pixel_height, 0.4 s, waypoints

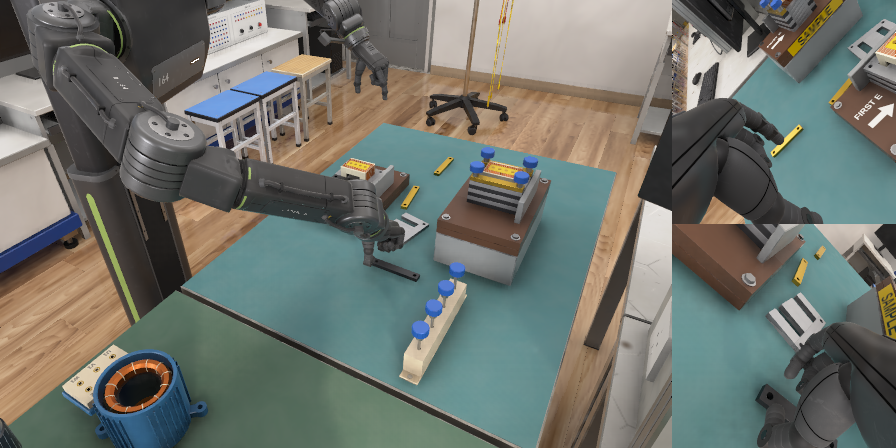R 60 596 718, 0 100 0, 54 0 84, 15, tips 14 20 91, 14 59 91, 5 37 62, -9 34 56, -18 33 50. L 73 435 1157, 0 100 0, -78 0 62, 46, tips 12 1 104, 13 -79 105, 5 -37 62, -9 -34 55, -18 -33 50. Base. Camera 617, -2 58 81, 100 3 0

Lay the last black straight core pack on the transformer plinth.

R376265000500500500501t501499500i499501501m500500500r500501500l500501500 L370091182500500500499t500501500i500500500m500500500r500500499l500500500 B500500500
